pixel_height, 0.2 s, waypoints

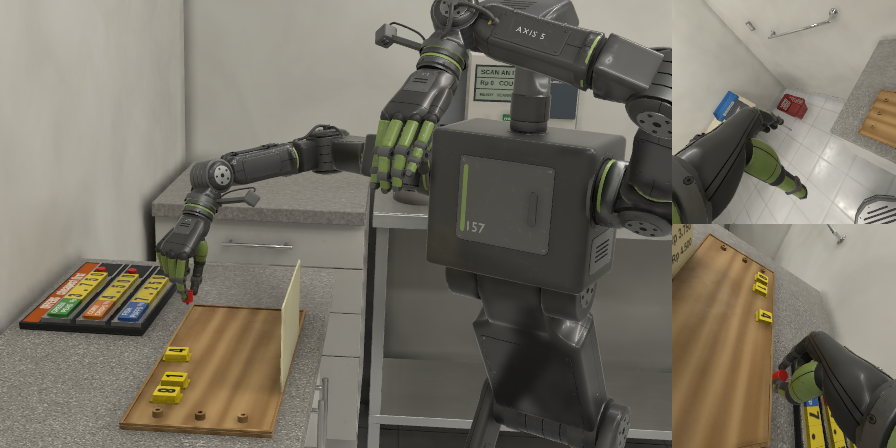R -255 597 1652, 1 100 -1, -45 0 -90, 6, tips 15 31 124, 16 59 125, 7 45 63, -10 43 56, -22 42 51. L 96 268 1222, 0 100 0, 56 0 83, 96, tips 15 12 123, 21 -106 124, 4 -106 125, -13 -107 122, -28 -104 102. Base. Camera 671, 1 27 96, 100 -3 0

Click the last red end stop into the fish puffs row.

R181279075501534500494t501510497i502490497m500500501r500500500l500500500 L402172403 B500500500
